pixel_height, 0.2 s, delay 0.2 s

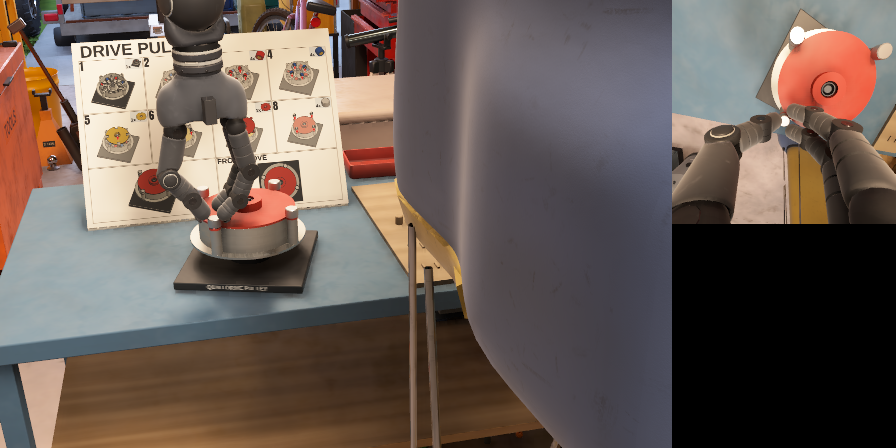R -171 413 970, 0 100 0, 93 0 36, 5, tips 0 -14 177, 15 13 178, -15 13 178. Camera 534, -1 42 91, 100 2 0

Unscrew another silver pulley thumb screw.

R214203121501591500500t500500500i500500500m500500500
